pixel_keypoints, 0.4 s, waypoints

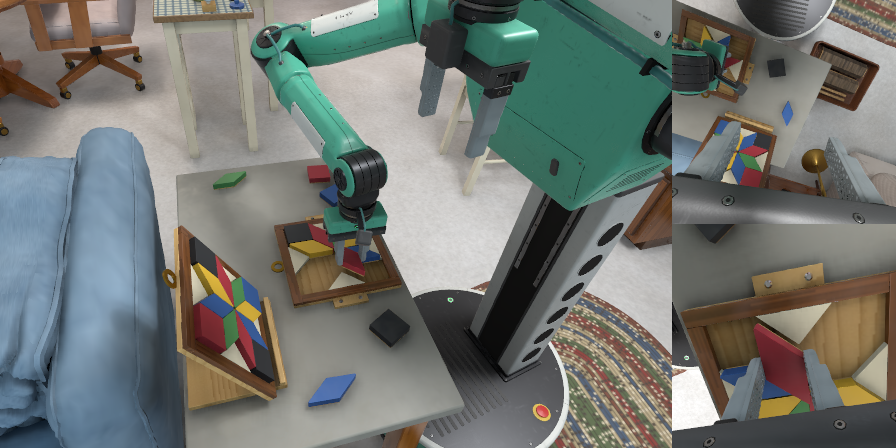R 30 65 901, -6 72 69, -96 14 -23, 37. L 129 -112 502, -6 72 70, 44 64 -63, 79. Camera 724, 5 -72 -69

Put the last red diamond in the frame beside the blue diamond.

R519481501525544501501550503 L643185500
